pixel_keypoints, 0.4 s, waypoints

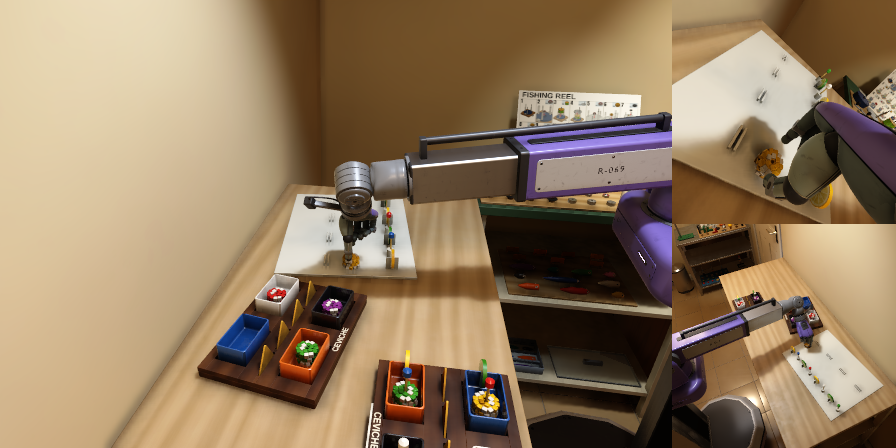R 33 52 1081, -1 89 46, 16 -45 88, 26, tips 15 17 122, 15 79 123, 6 36 86, -8 32 78, -18 32 70. Base. Camera 599, 1 -89 -46

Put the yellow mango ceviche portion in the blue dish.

R515463500508543501519528501t500500500i500501500m500500500r500500500l500500500 B500500500
